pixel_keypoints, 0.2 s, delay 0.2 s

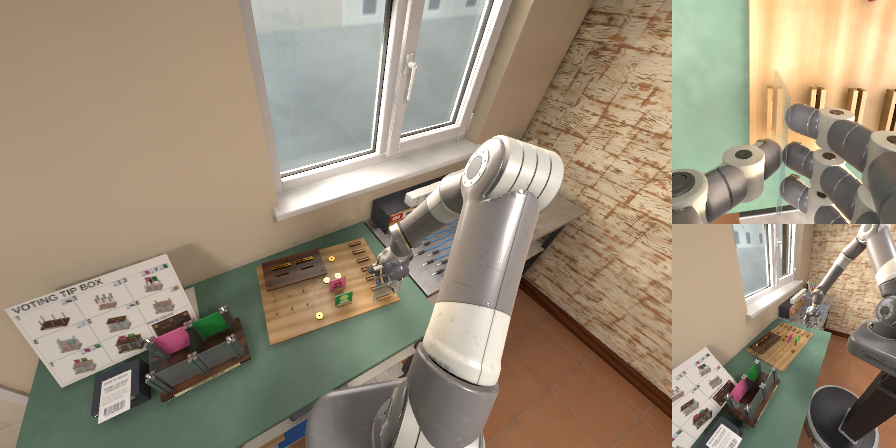R 191 212 977, -4 64 76, -34 -73 60, 0, tips 0 -13 175, 30 10 177, 0 9 178, -30 8 178. Base. Camera 963, 0 -71 -70

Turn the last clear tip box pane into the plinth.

R558552483t500523489i500489496m500489495r500489495 B500500500
